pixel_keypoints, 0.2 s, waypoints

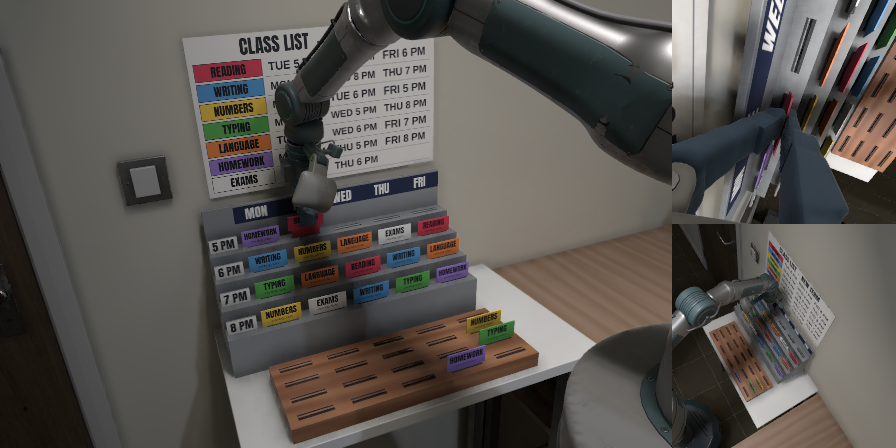R -58 -11 1030, 1 83 56, 34 52 -78, 1. Camera 591, -7 -92 -39

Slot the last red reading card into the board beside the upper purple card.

R468412499468484505473497494
